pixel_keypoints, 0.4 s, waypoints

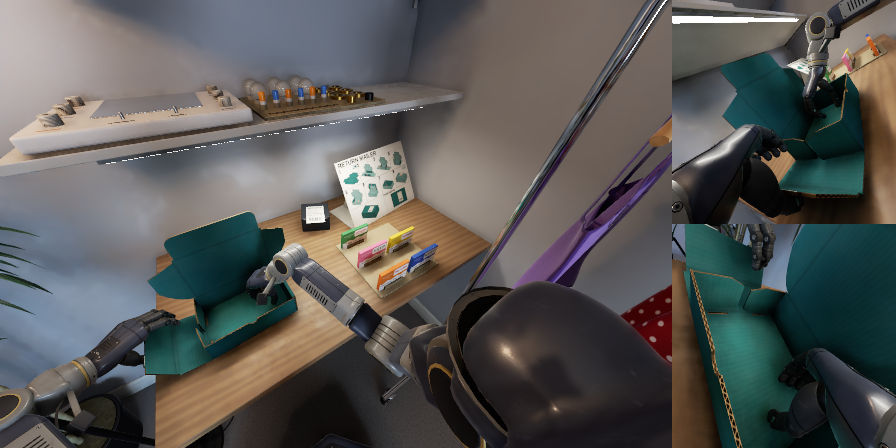R -225 236 710, 0 77 63, -95 -20 25, 41, tips 15 17 125, 21 72 125, 4 74 125, -12 76 121, -27 78 109. L -432 288 566, 18 38 91, -33 89 -30, 62, tips 16 -9 124, 21 -85 125, 4 -85 126, -12 -87 121, -27 -88 109. Base. Camera 652, 0 -77 -64

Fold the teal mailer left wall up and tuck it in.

R421579515440618511421609515t500504500i500512501m499504502r500500500l500500500 L296638498335664494353621490t503497500i500500500m500500500r499500500l500500500 B500500500
